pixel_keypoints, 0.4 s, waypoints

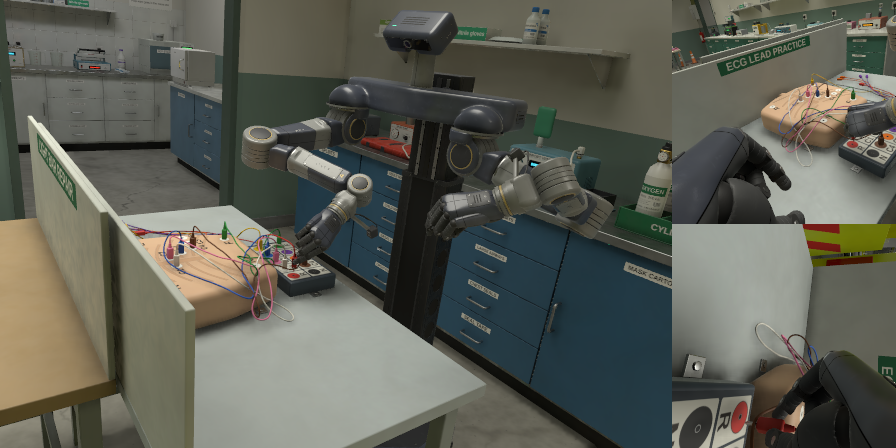R -94 84 1270, -77 59 23, -4 32 -95, 1, tips 15 34 124, 17 56 126, 7 45 62, -10 43 55, -22 42 51. L 206 17 1033, -34 62 70, 94 23 25, 11, tips 15 -28 125, 15 -65 126, 7 -43 74, -10 -41 66, -21 -39 60. Base. Camera 590, 10 -94 -33

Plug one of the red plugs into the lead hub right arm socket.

R499509508461551498461554504t503527489i504473487m500500501r500500500l500500501 L633451500609514501594507499t500499500i500500500m500500500r500500500l499500500 B500500500
